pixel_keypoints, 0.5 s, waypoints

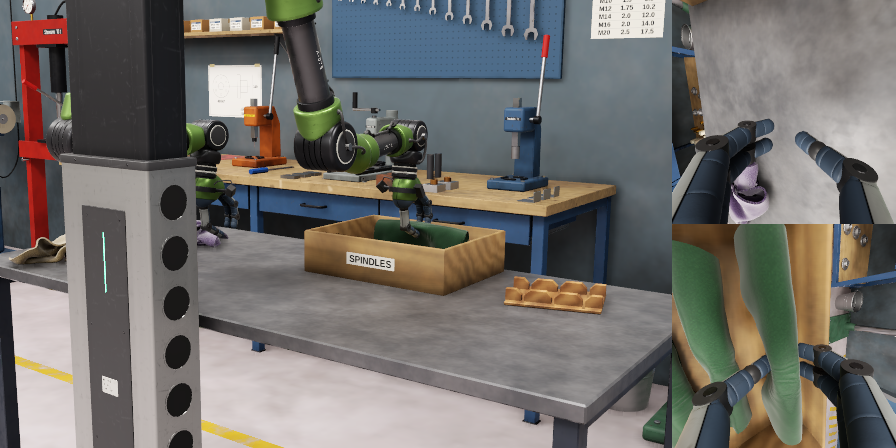R 203 7 2062, 32 76 57, 50 -64 58, 23, tips 0 -20 145, 12 20 147, -12 20 147. L -274 8 2079, 30 79 54, -52 61 -60, 23, tips 0 21 145, 12 -19 147, -12 -19 147. Base. Camera 458, 0 -99 -17

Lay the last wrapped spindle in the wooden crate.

R574459511583520513588510509t500533483i500474489m500472488 L370445500382512499395494501t500500500i500500500m500500500 B500500500
